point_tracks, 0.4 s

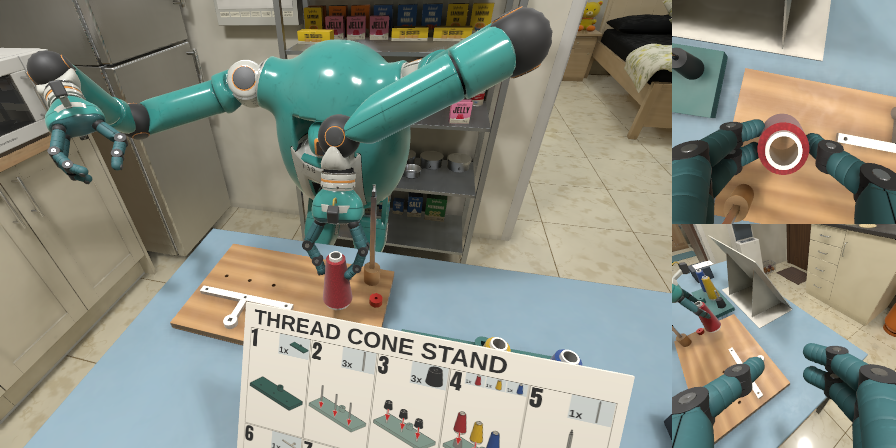R -414 -99 630, 54 81 -23, -79 39 -47, 34, tips 0 -26 146, 12 25 147, -12 25 147. L 0 81 661, -3 97 24, -99 -6 14, 35, tips 0 26 145, 12 -25 146, -12 -26 147. Base. Camera 1409, -4 -80 -60
0: (73.0, 115.1, 0.657)
1: (115.1, 161.4, 0.643)
2: (81.0, 171.2, 0.617)
3: (0.000, -0.026, 0.146)
4: (0.012, 0.025, 0.147)
5: (-0.012, 0.025, 0.147)
10: (336.6, 202.6, 0.632)
11: (320.2, 265.8, 0.665)
12: (349.6, 268.1, 0.657)
13: (0.000, 0.026, 0.145)
14: (0.012, -0.025, 0.146)
15: (-0.012, -0.026, 0.147)
base: (0.000, 0.000, 0.000)

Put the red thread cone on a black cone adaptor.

0: (73.1, 115.3, 0.658)
1: (115.2, 161.6, 0.643)
2: (81.1, 171.4, 0.617)
10: (376.5, 191.6, 0.564)
11: (360.7, 263.0, 0.595)
12: (385.1, 264.8, 0.590)
13: (0.000, 0.017, 0.143)
14: (0.012, -0.018, 0.145)
15: (-0.012, -0.019, 0.145)
